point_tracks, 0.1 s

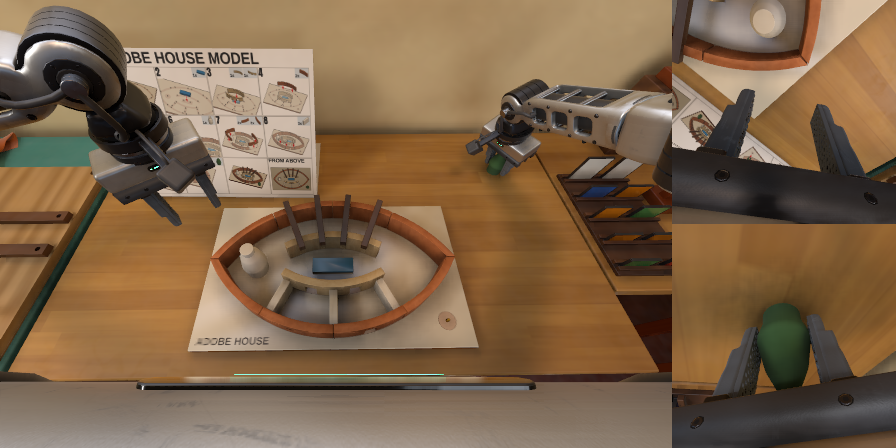R 409 -151 676, 30 35 89, -51 -73 46, 40. L -213 -25 399, 0 53 85, -84 47 -29, 50. Base. Head 0 58. Camera 516, 0 -53 -85
0: (510.2, 132.7, 0.569)
1: (505.9, 170.9, 0.663)
2: (487.5, 156.1, 0.690)
10: (143.5, 143.8, 0.297)
11: (169.2, 217.1, 0.389)
12: (215.3, 196.1, 0.409)
base: (0.000, 0.000, 0.000)
head: (0.001, 1.012)

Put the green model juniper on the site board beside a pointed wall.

0: (511.4, 131.7, 0.564)
1: (505.5, 169.2, 0.659)
2: (489.9, 156.7, 0.682)
10: (76.7, 144.6, 0.279)
11: (120.2, 224.7, 0.367)
12: (168.7, 197.2, 0.393)
